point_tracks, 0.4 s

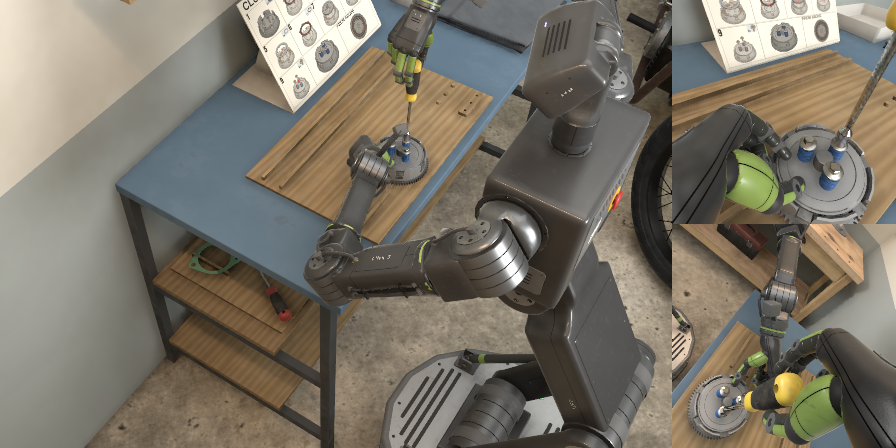R 162 -319 1751, -2 62 78, -55 65 -53, 40, tips 15 19 124, 24 73 126, 6 74 125, -10 40 66, -21 39 59. L 112 -150 1892, 50 17 85, 61 63 -49, 11, tips 18 -28 124, 17 -64 125, 7 -44 73, -10 -41 65, -21 -39 59. Base. Camera 1434, 1 -63 -78
0: (417.2, 25.4, 1.657)
1: (418.7, 63.7, 1.767)
2: (404.6, 79.4, 1.736)
3: (0.015, 0.019, 0.124)
4: (0.024, 0.073, 0.126)
5: (0.006, 0.074, 0.125)
6: (-0.010, 0.040, 0.066)
7: (-0.021, 0.039, 0.059)
10: (358.9, 143.5, 1.791)
11: (388.6, 160.9, 1.885)
12: (379.9, 152.9, 1.900)
13: (0.018, -0.028, 0.124)
14: (0.017, -0.064, 0.125)
15: (0.007, -0.044, 0.073)
16: (-0.010, -0.041, 0.065)
17: (-0.021, -0.039, 0.059)
base: (0.000, 0.000, 0.000)

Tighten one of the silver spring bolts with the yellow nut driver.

0: (418.3, 25.4, 1.657)
1: (420.3, 69.9, 1.754)
2: (405.2, 72.7, 1.748)
3: (0.015, 0.025, 0.124)
4: (0.024, 0.064, 0.125)
5: (0.006, 0.064, 0.125)
7: (-0.021, 0.039, 0.058)
10: (359.3, 146.1, 1.796)
11: (389.0, 164.3, 1.889)
12: (379.7, 155.9, 1.905)
13: (0.016, -0.027, 0.124)
14: (0.016, -0.066, 0.125)
15: (0.007, -0.044, 0.072)
16: (-0.010, -0.041, 0.064)
17: (-0.021, -0.039, 0.058)
